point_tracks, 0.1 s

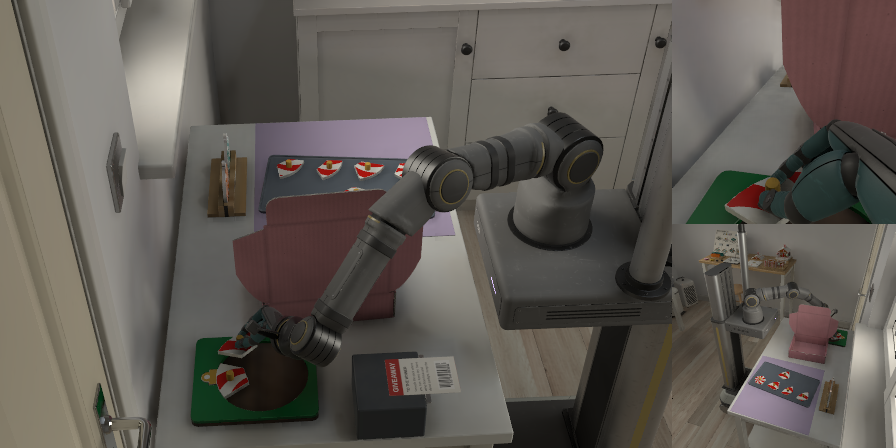R -161 197 1563, -71 49 51, 11 -63 77, 3, tips 13 28 104, 13 50 106, 6 37 56. Base. Camera 1200, -1 -77 -64
0: (289.0, 307.0, 1.502)
1: (239.8, 342.8, 1.554)
2: (242.3, 333.0, 1.572)
3: (0.013, 0.028, 0.104)
4: (0.013, 0.050, 0.106)
5: (0.006, 0.037, 0.056)
base: (0.000, 0.000, 0.000)

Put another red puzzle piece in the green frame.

0: (289.7, 308.1, 1.500)
1: (240.6, 342.6, 1.555)
2: (242.9, 334.0, 1.570)
3: (0.014, 0.032, 0.103)
4: (0.014, 0.045, 0.104)
5: (0.006, 0.036, 0.056)
